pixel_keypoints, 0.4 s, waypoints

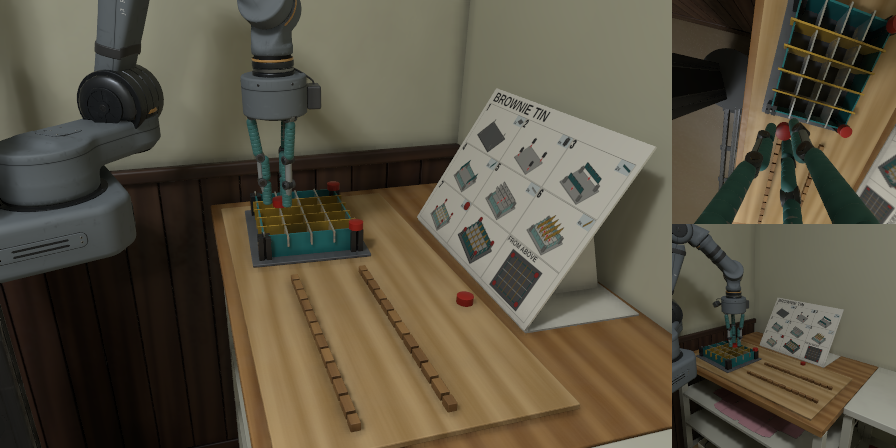R -94 -48 934, 1 91 41, 34 -39 86, 24. Base. Camera 470, 0 -91 -41

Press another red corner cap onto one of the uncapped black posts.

R422360508421471512430460503
